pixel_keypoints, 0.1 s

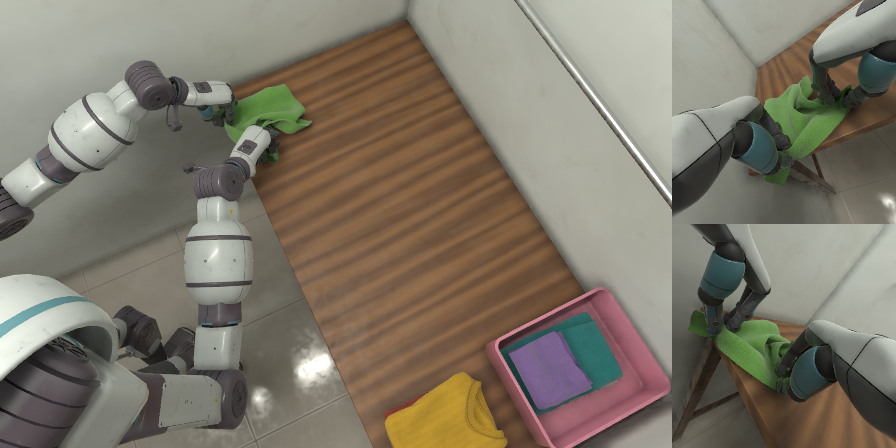R -188 -190 1254, 16 4 99, 44 -89 -4, 7, tips 21 45 153, 30 73 155, 6 73 155. L -300 -282 1283, 3 31 95, -84 52 -15, 0, tips 22 -46 154, 32 -65 156, 6 -63 154. Base. Camera 1148, 0 -33 -94

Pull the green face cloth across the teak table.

R416371502425402501433378503t500485501i500508500m500508500 L376305500t504466485i496524489m500510494 B500500500
